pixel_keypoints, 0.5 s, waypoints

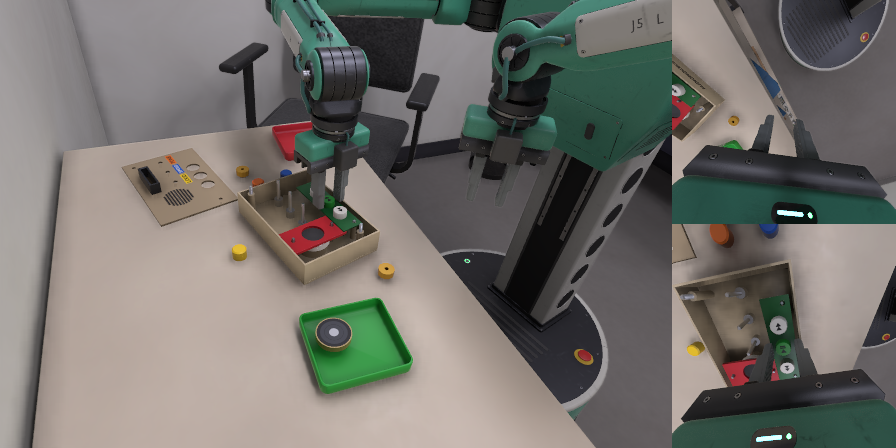R -12 -46 763, -7 77 63, 81 -33 49, 31. L 218 -44 663, -6 77 63, 96 22 -17, 30. Base. Camera 506, 6 -77 -63

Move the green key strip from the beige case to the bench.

R496360500482462503501452495 L673340500 B500500500
